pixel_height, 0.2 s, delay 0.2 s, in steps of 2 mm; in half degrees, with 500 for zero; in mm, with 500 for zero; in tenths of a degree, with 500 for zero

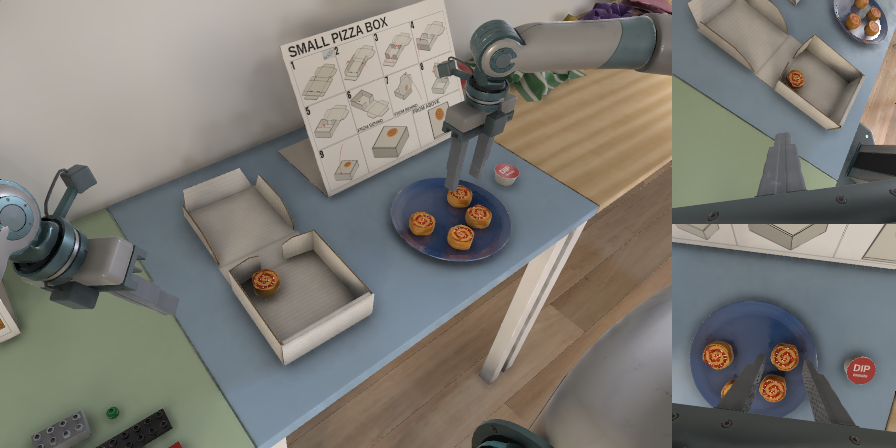R 254 614 740, 0 100 -1, 82 1 58, 55. L -223 558 399, 39 88 27, 92 -33 -22, 0. Base. Camera 1421, 1 71 71, 100 -1 0

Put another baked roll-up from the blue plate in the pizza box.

R464176404500500499500 L165303432500500500501 B500500500
